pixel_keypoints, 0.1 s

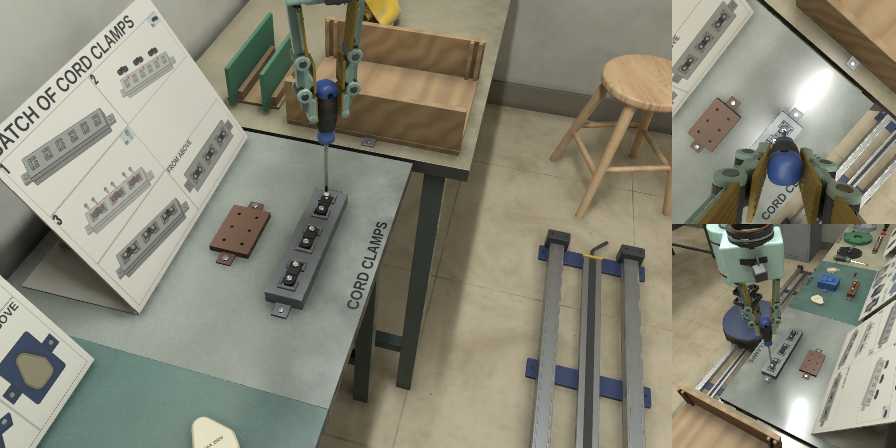R -13 -173 877, 0 70 71, 96 -19 19, 32. Camera 726, 0 -70 -71

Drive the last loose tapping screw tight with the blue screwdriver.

R489194499485316501496309499
